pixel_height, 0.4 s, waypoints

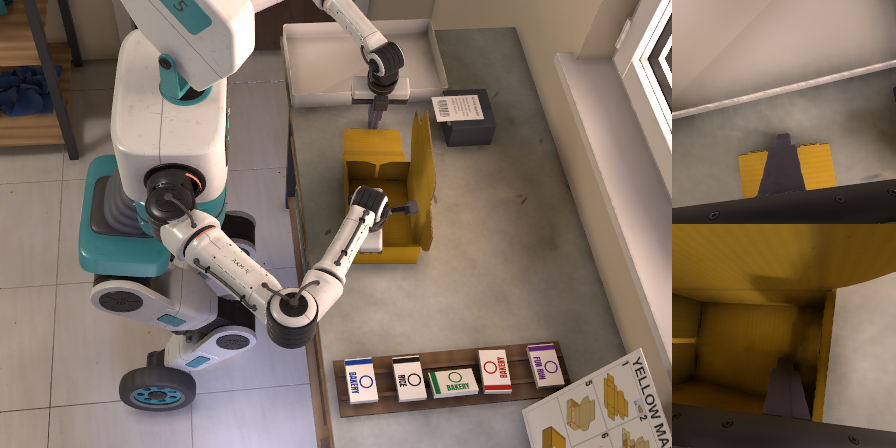R 200 1597 1025, 14 94 30, 0 30 -95, 0. L 208 1600 1361, 0 99 13, 100 0 4, 0. Base. Camera 1613, 6 83 55, 100 -7 0

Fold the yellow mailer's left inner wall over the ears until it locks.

R371242000499500501500 L373125023498501500500 B500500500
